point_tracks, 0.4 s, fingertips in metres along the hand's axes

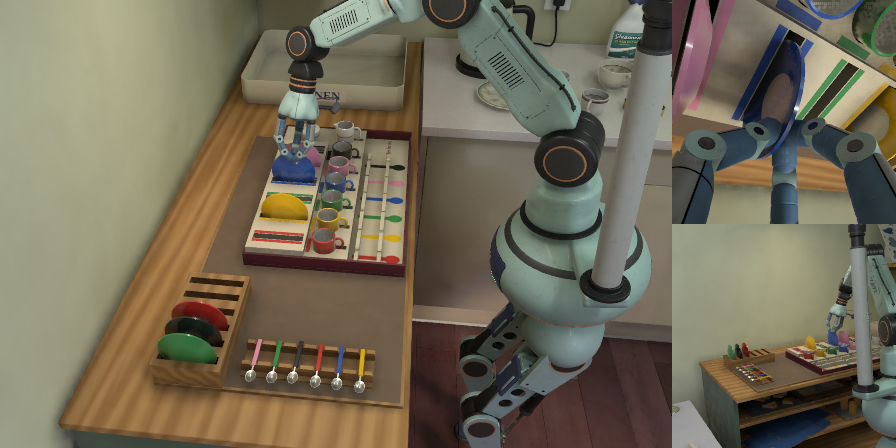R -98 -159 1480, -15 91 37, -11 36 -93, 1, tips 0 -10 147, 6 4 146, -7 4 145. Base. Camera 940, 0 -78 -63
0: (299.1, 102.6, 1.435)
1: (293.0, 152.8, 1.490)
2: (291.4, 155.2, 1.470)
3 thumb: (0.000, -0.010, 0.147)
4 index: (0.006, 0.004, 0.146)
5 middle: (-0.007, 0.004, 0.145)
base: (0.000, 0.000, 0.000)

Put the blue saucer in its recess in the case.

0: (299.3, 107.1, 1.442)
1: (293.1, 156.9, 1.496)
2: (291.6, 159.3, 1.478)
3 thumb: (0.000, 0.001, 0.141)
4 index: (0.001, -0.004, 0.141)
5 middle: (-0.003, -0.003, 0.142)
